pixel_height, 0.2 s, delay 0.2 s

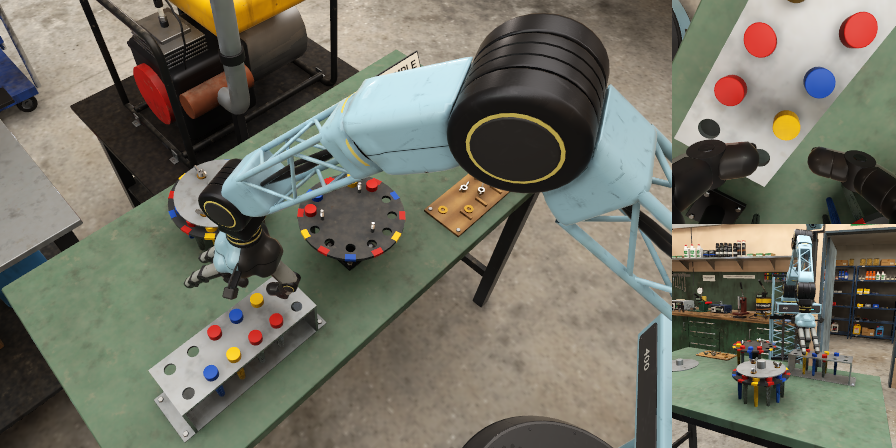R -152 883 501, 0 100 0, -96 0 27, 37, tips 0 -31 158, 30 124 157, 0 29 160, -30 122 160. Base. Camera 1036, 0 80 59, 100 0 0

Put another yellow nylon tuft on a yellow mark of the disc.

R254292149500498500500t500500500i500499501m500500499r500503497 B500500500
